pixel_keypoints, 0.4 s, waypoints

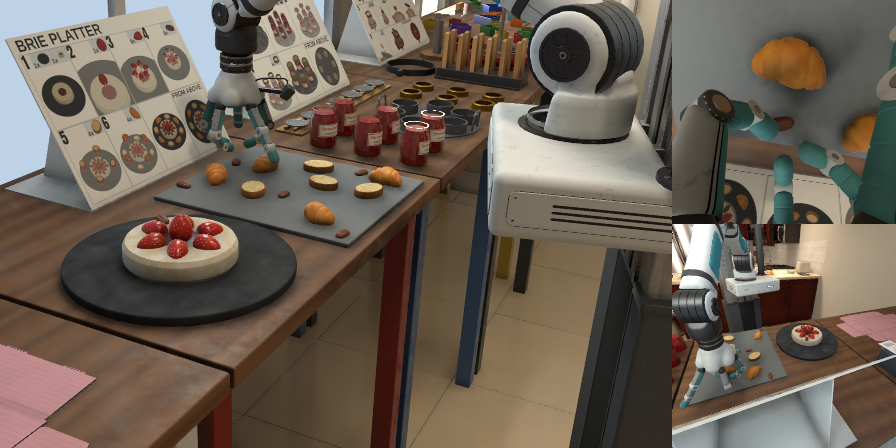R -187 -143 1583, -4 92 40, -92 11 -36, 27, tips 0 -21 133, 113 -37 129, 13 17 133, -13 17 133, -111 -36 131. Camera 1413, 4 -92 -40

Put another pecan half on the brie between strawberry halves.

R400320509413410509387414508t500500500i500500500m500500500r500500500l498500498
